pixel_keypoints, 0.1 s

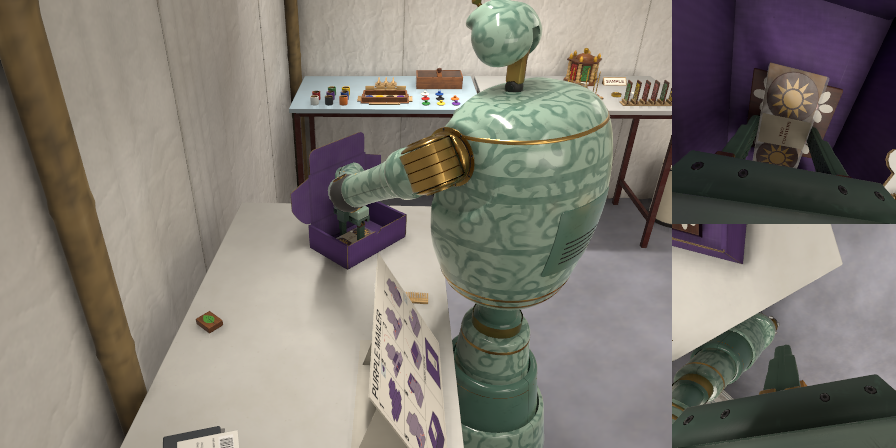R 385 -122 1738, 2 86 51, 36 -48 80, 0. L 49 42 1785, 3 86 52, 68 36 -64, 65. Base. Camera 982, -3 -86 -51

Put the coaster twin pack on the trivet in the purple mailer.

R628384500 L514470500525528498504511502 B500500500
